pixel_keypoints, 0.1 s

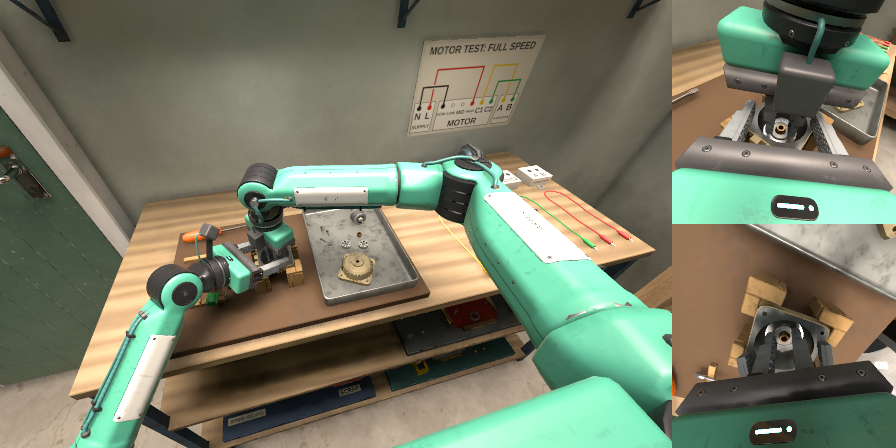R -144 84 658, -1 73 68, 73 47 -49, 20. L -148 67 637, 64 -21 74, 73 47 -50, 73. Base. Camera 582, 0 -73 -68

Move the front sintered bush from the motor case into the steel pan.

R431496503437547495442555510 L388569507448561507423530507 B500500500
